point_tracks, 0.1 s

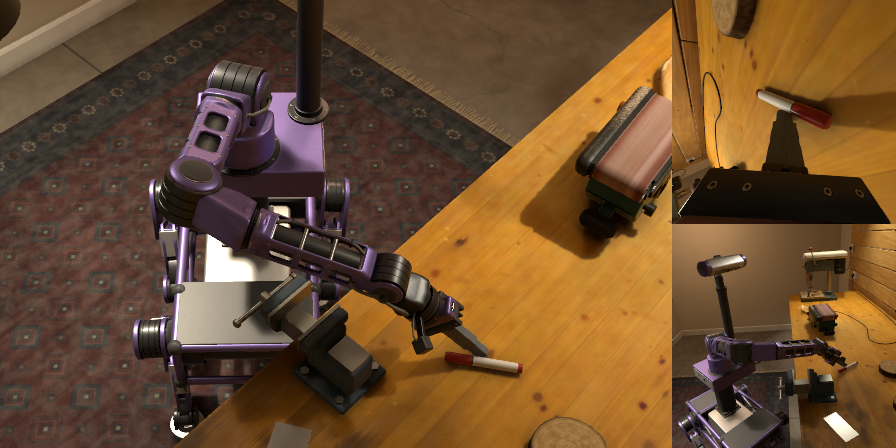R 252 222 1620, 68 55 48, -71 35 61, 0. Camera 1404, 4 -63 -78
0: (435.5, 315.1, 1.562)
1: (483.4, 348.3, 1.614)
2: (474.2, 351.2, 1.626)

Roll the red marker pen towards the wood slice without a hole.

0: (433.7, 324.0, 1.553)
1: (482.3, 357.3, 1.603)
2: (473.1, 360.2, 1.616)
